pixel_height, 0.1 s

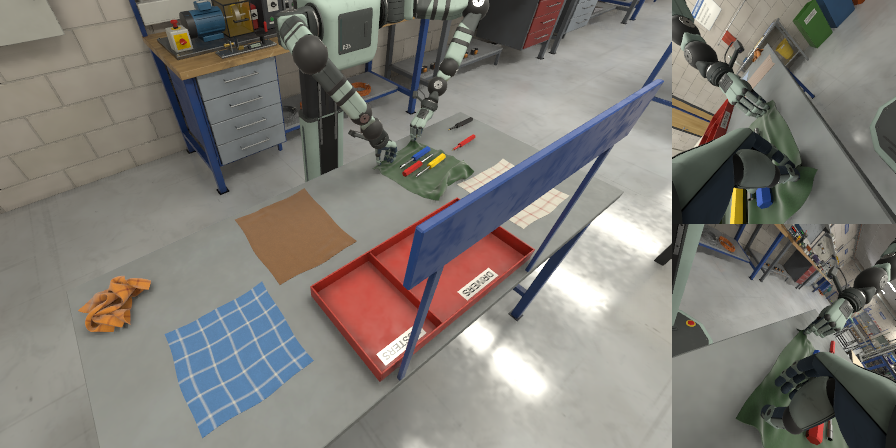R 164 741 1037, -1 100 0, 71 1 70, 26, tips 13 20 104, 18 58 105, 4 59 105, -11 59 102. L 302 739 1185, 0 100 0, 62 0 79, 0, tips 13 -36 105, 14 -47 106, 6 -38 53, -8 -36 47. Base. Camera 770, -1 72 69, 100 1 0

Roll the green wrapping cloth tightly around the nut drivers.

R382160024500500500501t500501500i500500500m500499500r500500500 L413137030500500500501t504468484i505527485m500500500r500500500 B500500500
